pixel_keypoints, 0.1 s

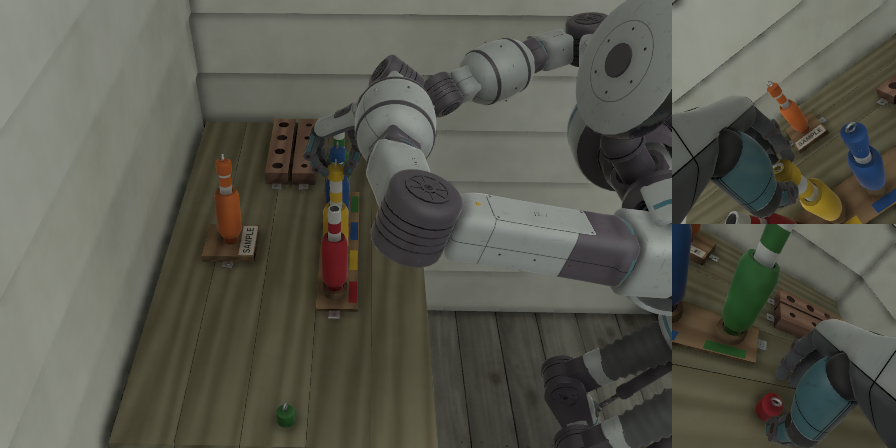R 135 -143 2142, 1 79 61, -93 -22 30, 52, tips 21 21 153, 34 93 155, 9 93 155. L 1 -121 1787, -2 79 61, 99 10 -10, 24, tips 21 -35 153, 34 -79 154, 9 -81 154. Base. Camera 1240, 0 -80 -60

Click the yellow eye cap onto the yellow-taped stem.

R553354500564419501539411500t500501500i500499500m500498500 L501345503507419503492417502t503477492i498513496m500511496
